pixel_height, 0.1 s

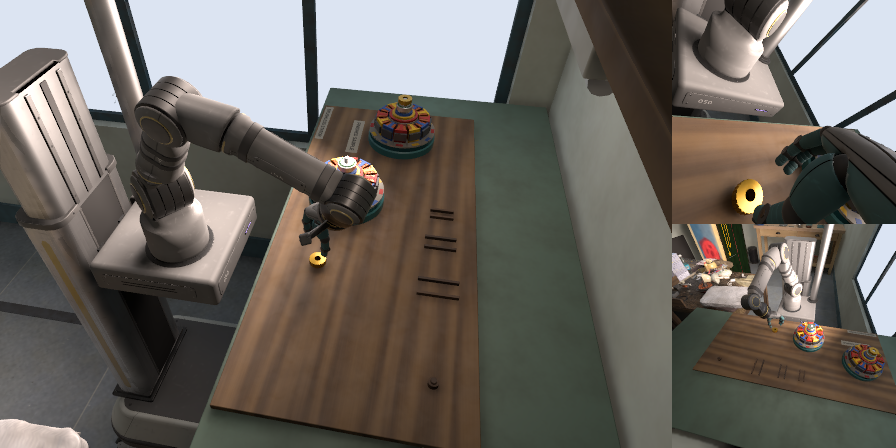R -35 696 672, -1 100 0, -43 0 90, 43, tips 13 11 105, 20 67 106, 5 68 106. Base. Camera 765, 0 69 72, 100 0 0

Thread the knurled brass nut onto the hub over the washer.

R316246061500500500486t500507499i500497499m500496499 B500500500
